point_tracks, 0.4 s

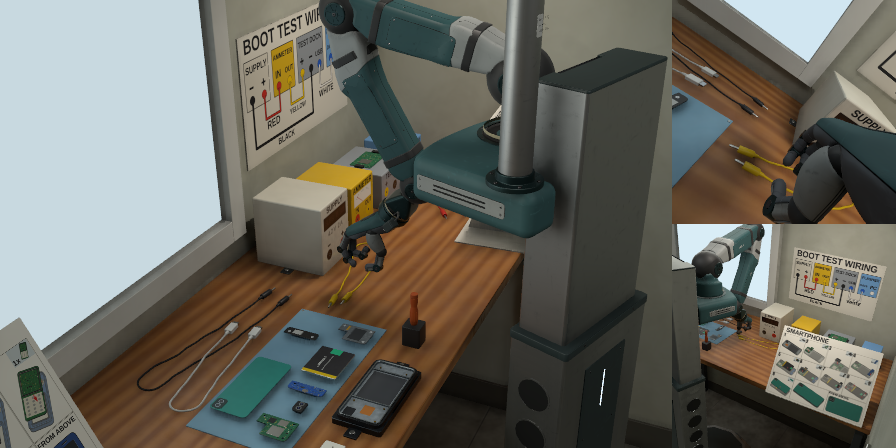R 52 95 1763, -4 94 35, -81 -23 54, 11, tips 17 28 106, 17 65 108, 6 43 75. Base. Camera 1755, -4 -89 -45
0: (362.8, 214.4, 1.721)
1: (366.4, 271.1, 1.755)
2: (353.9, 267.1, 1.772)
3: (0.017, 0.028, 0.106)
4: (0.017, 0.065, 0.108)
5: (0.006, 0.043, 0.075)
base: (0.000, 0.000, 0.000)

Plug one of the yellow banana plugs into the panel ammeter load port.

0: (364.1, 217.6, 1.717)
1: (366.1, 274.4, 1.751)
2: (353.5, 270.1, 1.767)
3: (0.017, 0.028, 0.107)
